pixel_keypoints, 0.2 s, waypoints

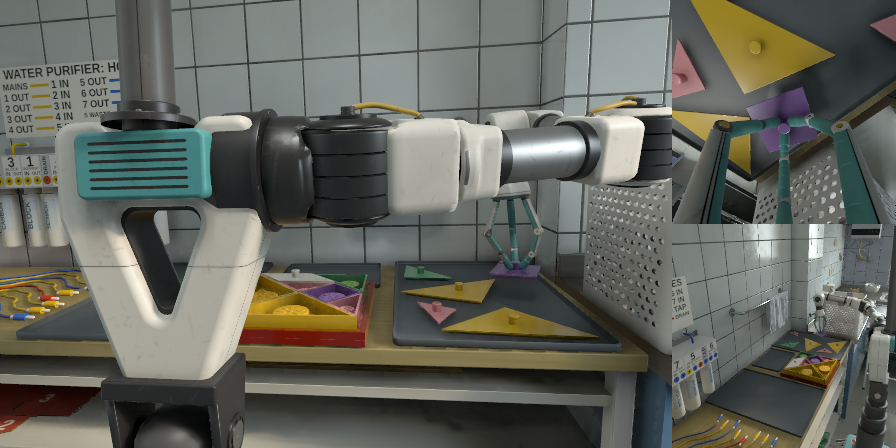R 392 87 902, 11 99 6, 98 -12 13, 12, tips 0 -13 198, 11 6 198, -10 7 199. Base. Camera 324, -4 -99 -15

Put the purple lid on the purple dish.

R652463491652546491660544489t500514495i482490492m519488492 B500500500
